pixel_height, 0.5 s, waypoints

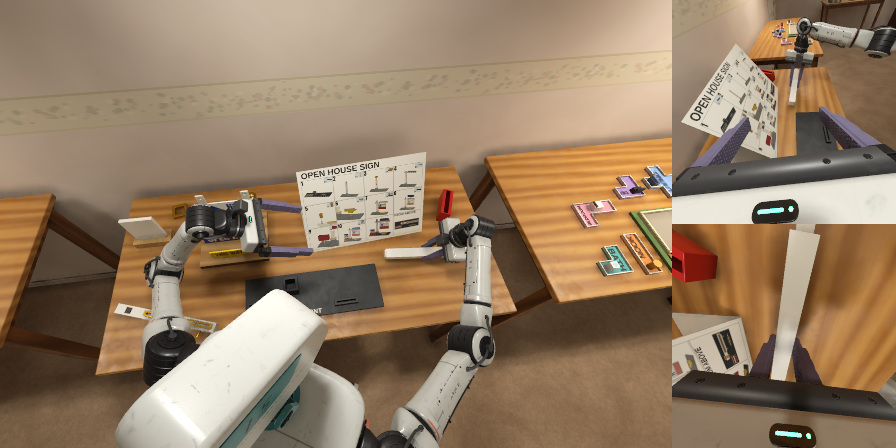R 330 966 450, -27 95 16, 5 17 -98, 29. L -76 743 410, 83 51 21, 26 -4 -96, 128. Base. Camera 1008, 2 87 50, 100 -2 0

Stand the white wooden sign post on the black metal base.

R429246083500500500471 L301229266 B500500500
